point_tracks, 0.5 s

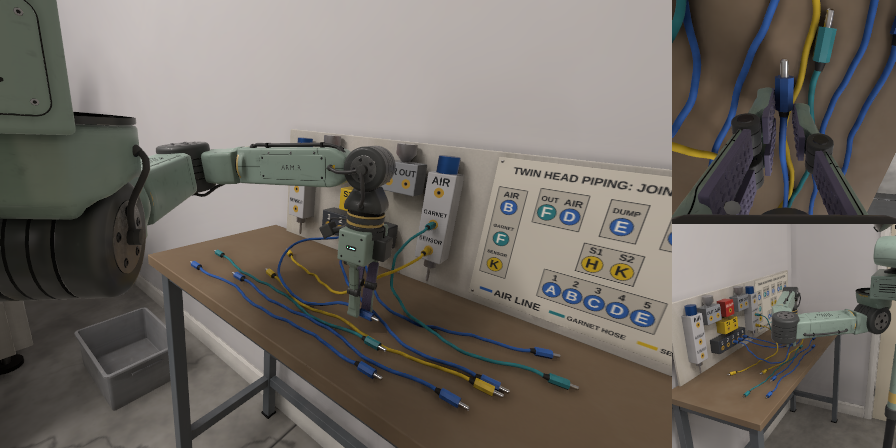R 39 145 581, -6 96 29, -54 21 -82, 13. Base. Camera 353, 8 -95 -29
0: (362.4, 240.8, 0.547)
1: (361.0, 299.2, 0.595)
2: (352.0, 306.9, 0.568)
base: (0.000, 0.000, 0.000)

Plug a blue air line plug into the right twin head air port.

0: (377.6, 186.3, 0.531)
1: (371.8, 251.3, 0.576)
2: (372.1, 255.7, 0.557)
